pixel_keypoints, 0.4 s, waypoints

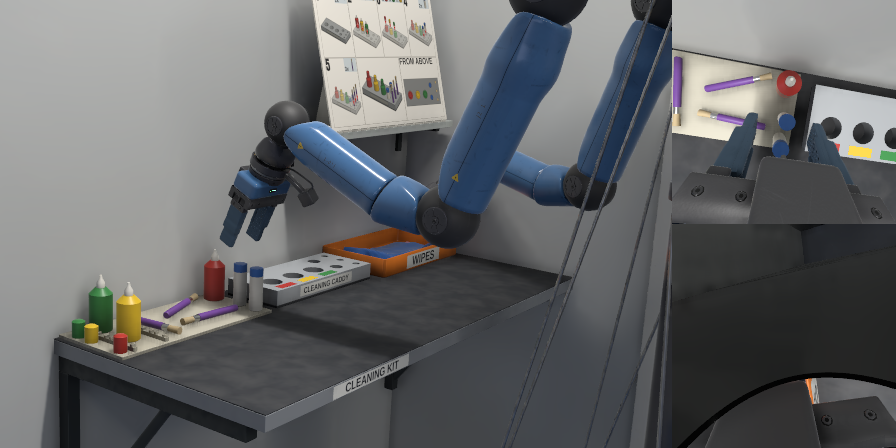R 229 37 2188, -31 86 40, 73 48 -48, 3. L -164 18 1707, -37 82 43, 60 -14 78, 57. Base. Camera 517, 5 -98 -21

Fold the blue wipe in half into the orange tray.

R620453500595517501607529499 L429428500 B500500500
